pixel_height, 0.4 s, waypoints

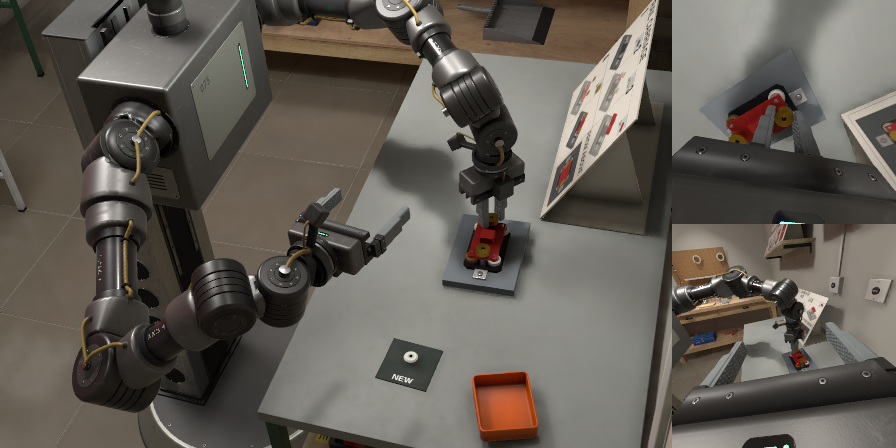R -49 921 1027, 57 7 82, 82 -12 -56, 110. L 163 1202 1286, 0 100 0, 88 0 48, 25. Base. Camera 1268, -7 68 73, 99 10 0

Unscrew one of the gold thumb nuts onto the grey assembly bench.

R367206347 L491216066500408500496 B500500500
